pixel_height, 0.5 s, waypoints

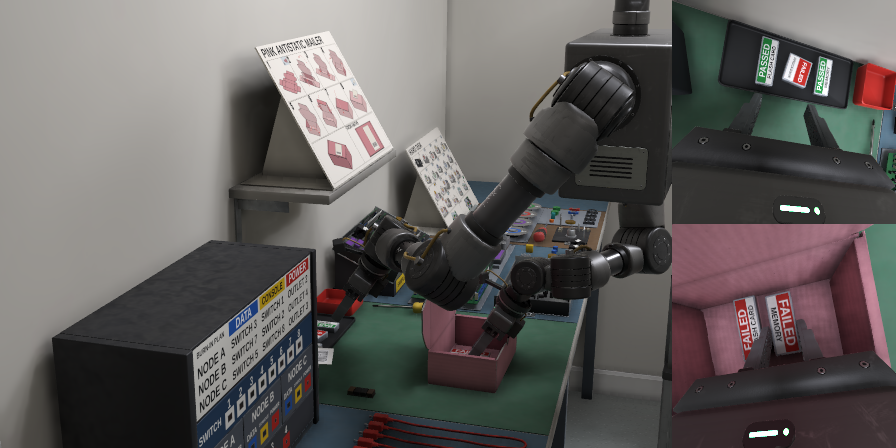R 282 788 1843, -50 85 19, 35 0 94, 35. L 7 714 1911, -48 83 30, 35 -13 93, 60. Base. Camera 814, 0 27 96, 100 1 0

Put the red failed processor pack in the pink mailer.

R476351023500500500497 L330321052488513507500 B500500500
